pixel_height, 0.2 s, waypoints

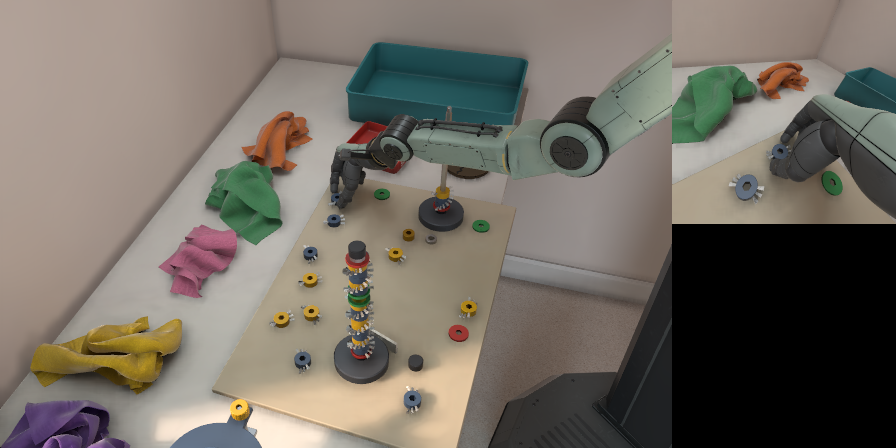R -41 927 1100, -35 93 -10, -27 0 96, 19, tips 19 29 149, 20 83 150, 8 52 89, -13 48 79. Camera 960, -3 68 73, 100 5 0

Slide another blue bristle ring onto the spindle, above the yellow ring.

R338194030500500500482t500506500i500494500m500500499r500500500
